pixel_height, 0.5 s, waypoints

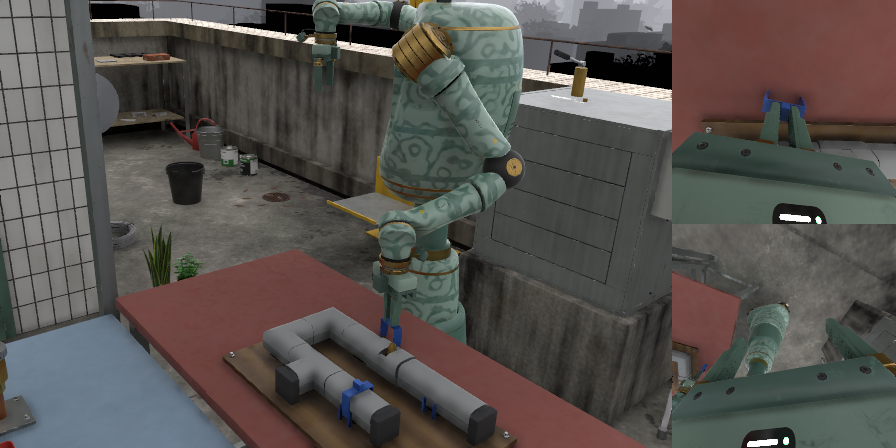R -27 305 1999, 0 100 0, 28 0 96, 110. L 147 706 1260, 1 100 0, 46 0 -89, 13. Base. Camera 768, 1 36 93, 100 -3 0

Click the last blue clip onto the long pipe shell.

R323083462 L391311078500501500495 B500500500
